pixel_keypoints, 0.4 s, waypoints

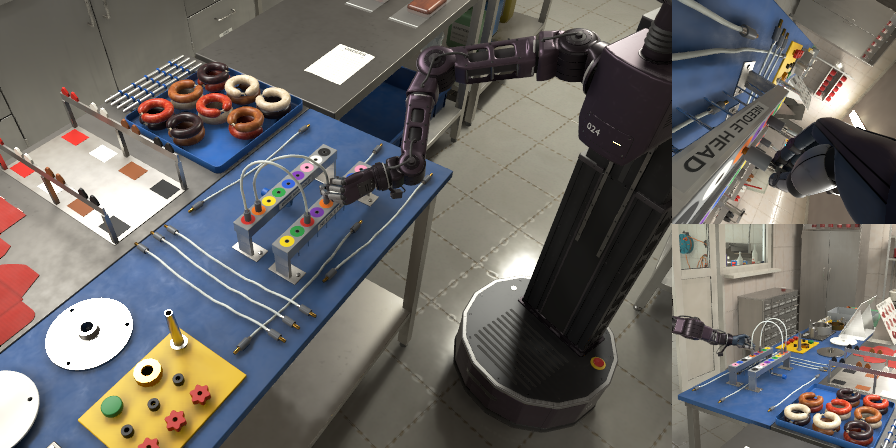R -24 -81 1350, -86 -16 48, -46 65 -61, 0, tips 13 33 105, 21 45 106, 5 43 106, -8 34 55, -18 33 50. Base. Camera 1077, 0 -68 -73

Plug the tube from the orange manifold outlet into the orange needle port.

R535457500t501510496i498493497m500495497r500500496l501500496 B500500500
